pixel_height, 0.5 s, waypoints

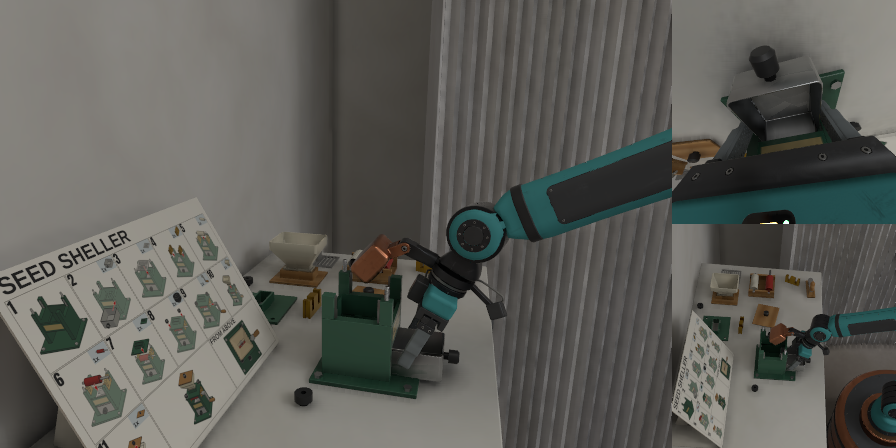R 124 403 751, -41 90 11, -25 0 -97, 87. Camera 446, 0 25 97, 100 -1 0

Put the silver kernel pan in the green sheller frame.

R409342046500500500513
